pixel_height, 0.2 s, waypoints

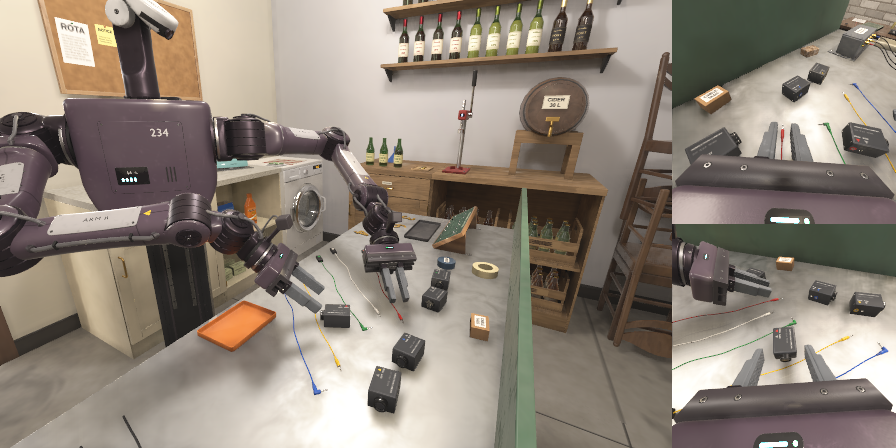R -37 342 557, 77 64 -3, -4 0 -100, 58. L 134 357 586, 12 52 -85, -99 0 -13, 18. Camera 400, 0 32 95, 100 -1 0

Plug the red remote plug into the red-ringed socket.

R320304039500500500500 L399303027
